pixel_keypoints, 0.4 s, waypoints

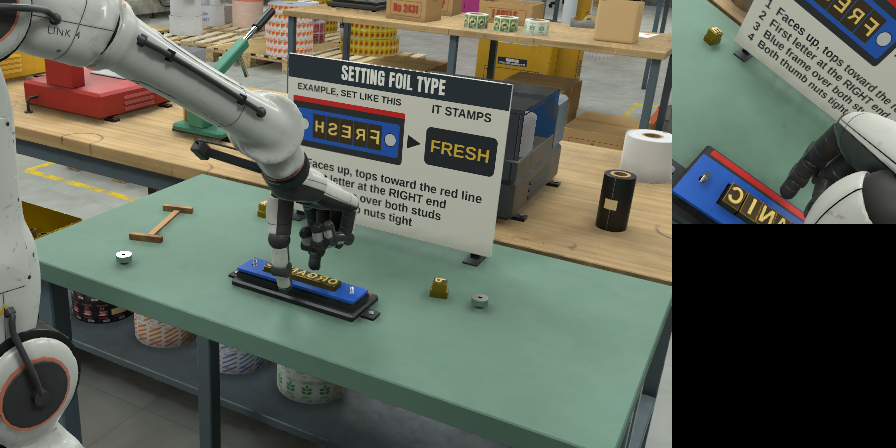R -55 69 1190, -4 93 38, 48 -31 82, 42, tips 21 23 177, 21 110 178, 9 62 104, -14 55 90, -31 56 82. Base. Camera 553, 4 -93 -37

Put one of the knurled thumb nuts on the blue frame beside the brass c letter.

R465433492454554494473534491t500500500i500500500m500500500r500501504l501500502 B500500500
